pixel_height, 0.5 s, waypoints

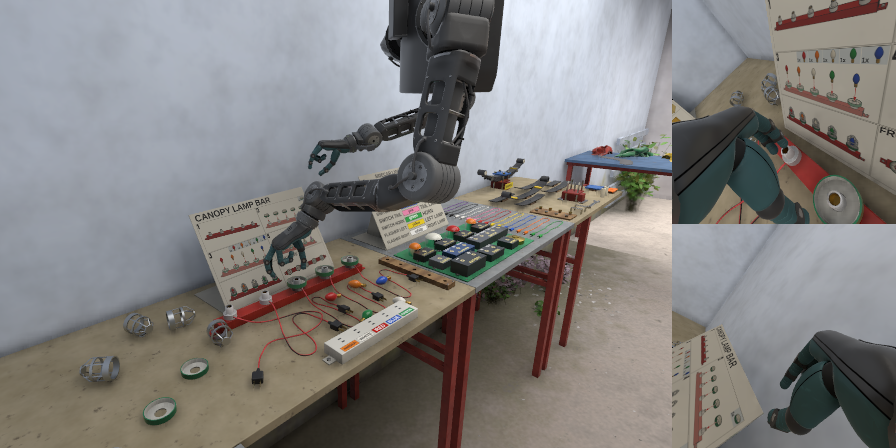R -74 261 1359, -56 81 -14, -79 -58 -21, 16, tips 15 25 125, 15 69 126, 7 44 74, -10 40 66. L -147 476 1019, 1 100 0, 92 -1 39, 76, tips 15 -1 125, 24 -92 126, 6 -92 126, -10 -40 66. Base. Camera 588, -1 32 95, 100 2 0

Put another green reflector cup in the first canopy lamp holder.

R315168327t500500500i500500500m500500500r500500500 L286267112500500500499t500500500m500500500r500500499 B597575576
